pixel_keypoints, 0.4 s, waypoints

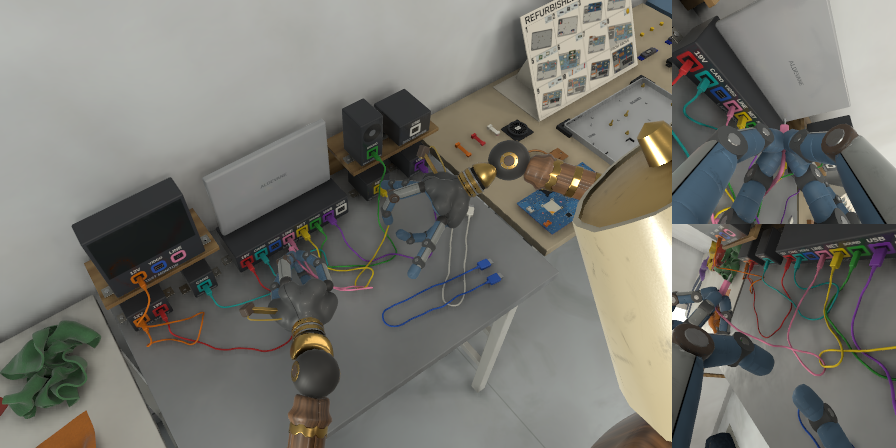R 121 11 1262, -82 50 29, 56 58 59, 31, tips 0 -26 163, 146 0 157, 0 25 163, -146 0 158. L -84 76 1200, -18 -63 76, -48 -61 -62, 3, tips 0 10 177, 10 0 177, 1 -12 178, -12 1 178. Base. Camera 1184, -5 -60 -80

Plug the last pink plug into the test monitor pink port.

R624472476571497510589520503t500500500i501500499m500500500r500500500 L438625490427561494428569491t500490494i484500490m499518489r517499489
